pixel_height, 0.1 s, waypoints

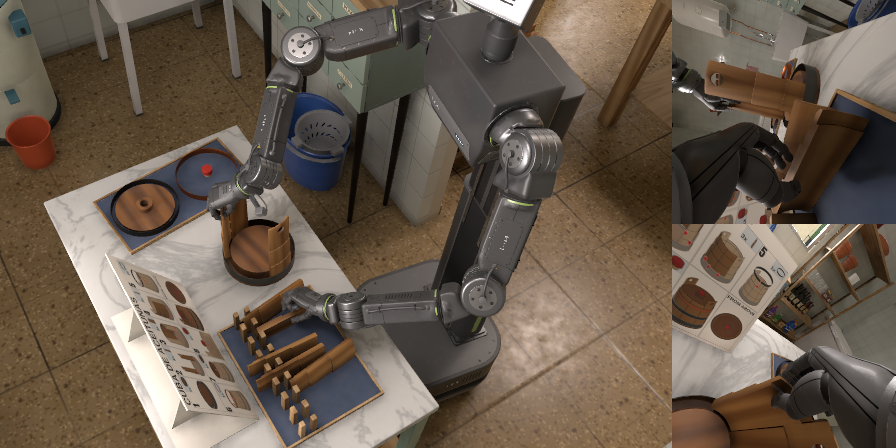R -197 1443 1038, -5 99 15, -99 -3 -11, 1, tips 13 33 104, 20 46 105, 5 47 106, -8 36 47, -18 35 43. L -21 1559 834, -56 81 -15, 52 20 -83, 21, tips 12 -22 104, 20 -57 105, 6 -56 105, -9 -34 55, -18 -33 50. Base. Camera 1637, 5 82 58, 100 -6 0

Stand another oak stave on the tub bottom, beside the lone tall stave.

R222215189500500500499t508544464i493473483m498474482r500500500l501499500 L290313071499501501501t500501500i500500500m500500500r500500499l501500499 B500500500
